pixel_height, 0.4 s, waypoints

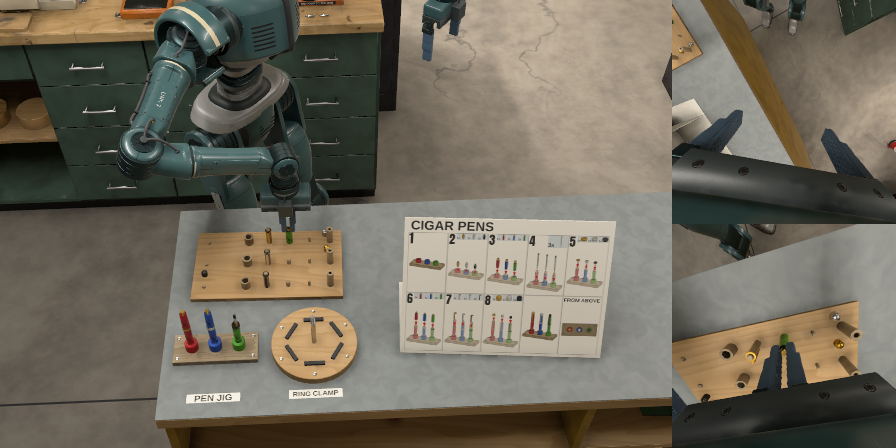R -131 1373 1256, 0 100 0, 100 0 2, 8. L 225 1066 1539, 0 100 0, 58 0 81, 110. Base. Camera 1441, -1 74 68, 100 1 0

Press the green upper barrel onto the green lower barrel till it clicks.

R287223074500500500492 L440041375 B500500500
